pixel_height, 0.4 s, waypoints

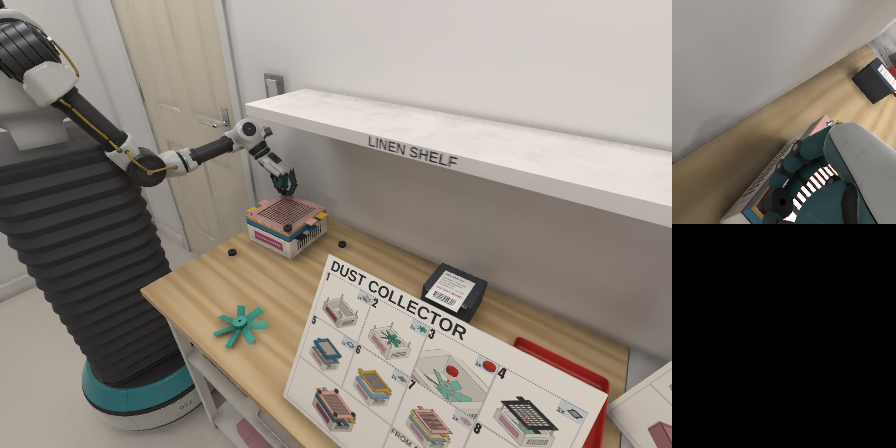R -182 533 1014, 0 100 0, 94 0 -34, 18, tips 16 32 123, 24 64 125, 6 65 125, -10 40 65, -21 39 58. Base. Camera 647, -1 55 83, 100 1 0

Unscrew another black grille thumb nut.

R283190115500398500485t501519494i498490498m499489496r500500496l501501496 B500500501
